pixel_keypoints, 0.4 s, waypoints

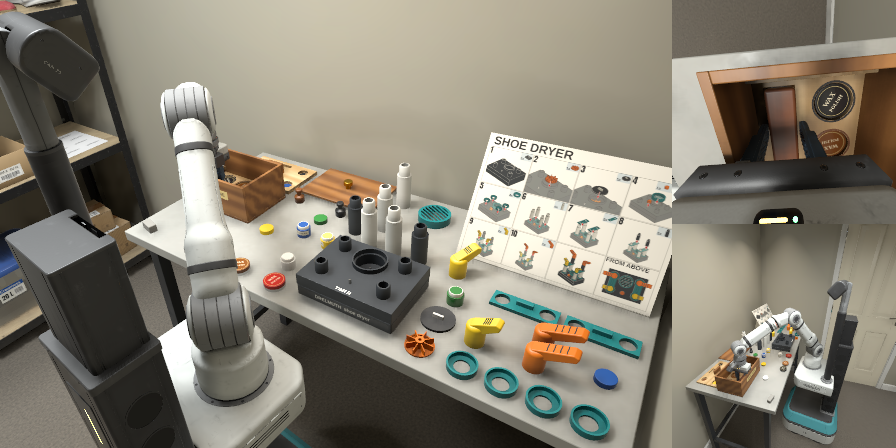R -355 -110 1464, 4 83 56, 56 -48 67, 43. Base. Camera 752, -4 -83 -55

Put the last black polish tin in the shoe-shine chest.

R366341458366407460383393461
